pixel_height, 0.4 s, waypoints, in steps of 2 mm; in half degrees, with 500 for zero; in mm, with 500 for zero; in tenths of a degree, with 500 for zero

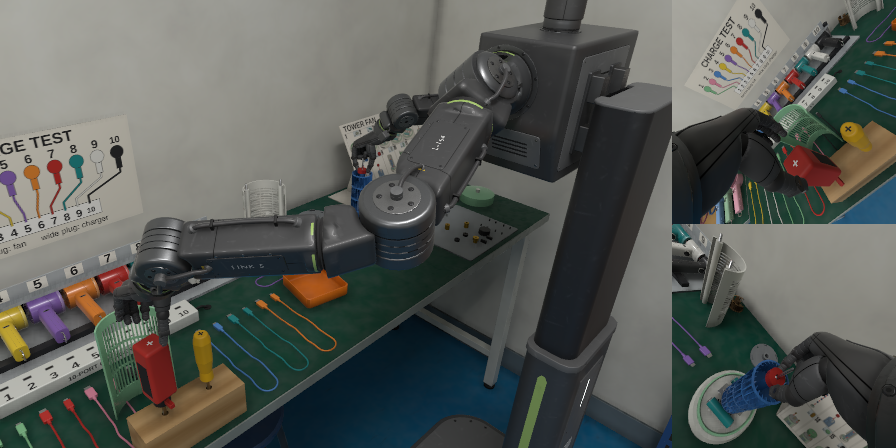R 88 557 1354, -1 100 0, -84 -1 55, 10, tips 11 24 105, 15 54 106, 5 38 58, -9 34 52, -18 33 47. L -271 529 631, -6 100 -7, 67 -1 -75, 61, tips 13 -3 104, 18 -76 105, 4 -76 106, -10 -76 102, -23 -75 92. Base. Camera 1582, 1 48 88, 100 -2 0

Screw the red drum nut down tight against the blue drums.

R362167513500500500507t502495500i498505500r500500500l500500500 L151325526t501500500i501500500m500499500r500500500l500498499 B500500500
